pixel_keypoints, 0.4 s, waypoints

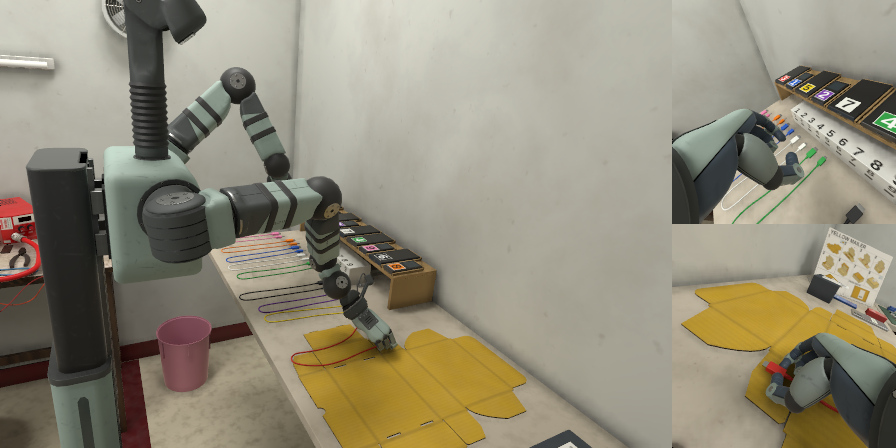R 129 304 1101, 36 76 54, 56 28 -78, 3, tips 16 27 91, 15 47 92, 5 38 52, -9 36 47. L -100 -15 1380, 41 80 43, 28 34 -90, 11, tips 15 -23 90, 14 -56 92, 6 -37 62, -8 -34 55. Base. Camera 647, 8 -94 -33

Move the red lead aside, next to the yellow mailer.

R534635501547680499551683504t501506498i501494496m500500501r500500500 L450444500468493503466490497t500500500i500500500m500500499r500500500 B500500500
